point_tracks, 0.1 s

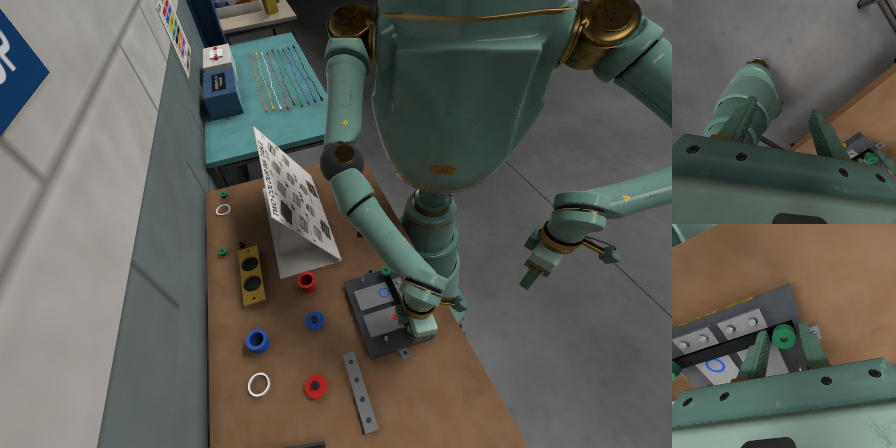R 185 251 758, 9 65 76, 17 74 -65, 37. L 455 112 722, 10 64 76, -72 57 -39, 66. Base. Camera 806, -10 -65 -76
0: (417.0, 304.9, 0.667)
1: (408.1, 316.1, 0.777)
2: (415.8, 338.7, 0.740)
10: (555.8, 240.7, 0.631)
11: (523.9, 284.0, 0.705)
12: (541.5, 260.3, 0.739)
base: (0.000, 0.000, 0.000)

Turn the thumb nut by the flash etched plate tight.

0: (417.0, 305.1, 0.667)
1: (403.2, 318.7, 0.774)
2: (420.9, 336.4, 0.742)
